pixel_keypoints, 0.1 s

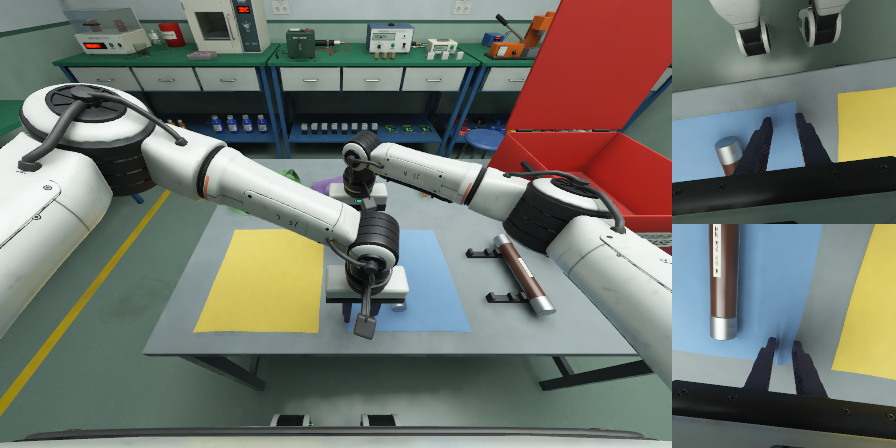R 49 32 624, 0 67 75, -100 0 0, 26. L 47 195 478, 0 67 75, -100 -1 0, 36. Base. Head 0 48. Camera 1299, 0 -67 -74

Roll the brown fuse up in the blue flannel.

R522470503525517502511517502 L528598504512635503533635503
